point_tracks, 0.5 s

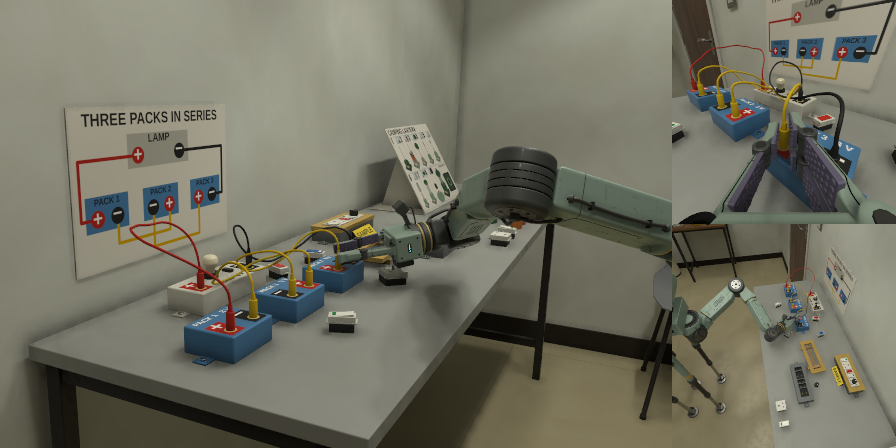R 17 61 1224, -96 20 -19, -24 -24 94, 12. Base. Camera 388, 2 -98 -21
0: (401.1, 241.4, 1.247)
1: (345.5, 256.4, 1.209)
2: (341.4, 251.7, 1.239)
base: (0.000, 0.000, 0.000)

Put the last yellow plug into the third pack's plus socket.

0: (400.6, 243.5, 1.249)
1: (344.3, 257.8, 1.217)
2: (341.7, 254.9, 1.235)
